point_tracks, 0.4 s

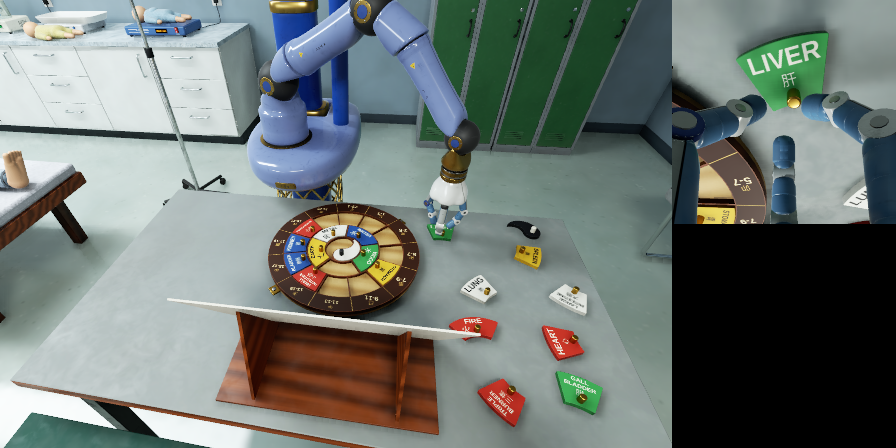R 278 1 918, 2 75 66, 60 52 -61, 30, tips 0 -23 147, 20 12 147, -20 12 147. Base. Camera 659, -3 -76 -65
0: (449.1, 186.1, 0.839)
1: (432.9, 218.6, 0.933)
2: (447.8, 228.5, 0.902)
3: (0.000, -0.023, 0.147)
4: (0.020, 0.012, 0.147)
5: (-0.020, 0.012, 0.147)
base: (0.000, 0.000, 0.000)

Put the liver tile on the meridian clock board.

0: (451.5, 186.5, 0.839)
1: (435.4, 218.9, 0.934)
2: (450.6, 228.7, 0.903)
